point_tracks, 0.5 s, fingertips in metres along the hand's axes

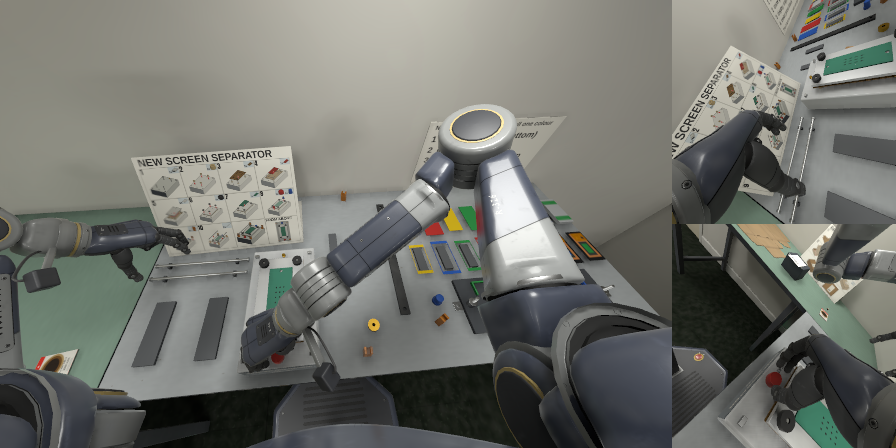R -123 262 450, 0 62 79, -93 28 -22, 27, tips 15 26 124, 24 68 125, 6 68 125, -10 40 63, -22 39 58. L -393 85 506, 0 62 78, -69 56 -45, 86, tips 15 4 125, 23 -97 126, 7 -97 125, -10 -40 66, -22 -39 60. Base. Head -6 52. Camera 622, 0 -62 -78
0: (257.9, 341.0, 0.355)
1: (285.4, 348.6, 0.455)
2: (262.0, 358.2, 0.444)
3 thumb: (0.015, 0.026, 0.124)
4 index: (0.024, 0.068, 0.125)
5 middle: (0.006, 0.068, 0.125)
6 ring: (-0.010, 0.040, 0.063)
7 little: (-0.022, 0.039, 0.058)
10: (120.9, 228.6, 0.412)
11: (135.1, 276.4, 0.482)
12: (184.3, 246.2, 0.529)
13 thumb: (0.015, 0.004, 0.125)
14 index: (0.023, -0.097, 0.126)
15 middle: (0.007, -0.097, 0.125)
16 ring: (-0.010, -0.040, 0.066)
17 little: (-0.022, -0.039, 0.060)
base: (0.000, 0.000, 0.000)
head: (-0.101, 0.900)

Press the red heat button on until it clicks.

0: (258.3, 341.5, 0.357)
1: (279.0, 351.6, 0.454)
2: (269.1, 355.7, 0.449)
3 thumb: (0.017, 0.053, 0.117)
4 index: (0.022, 0.050, 0.121)
5 middle: (0.006, 0.052, 0.121)
6 ring: (-0.010, 0.040, 0.064)
7 little: (-0.021, 0.039, 0.058)
10: (120.8, 228.6, 0.412)
11: (135.1, 276.4, 0.482)
12: (184.1, 246.3, 0.529)
16 ring: (-0.010, -0.040, 0.067)
17 little: (-0.021, -0.039, 0.060)
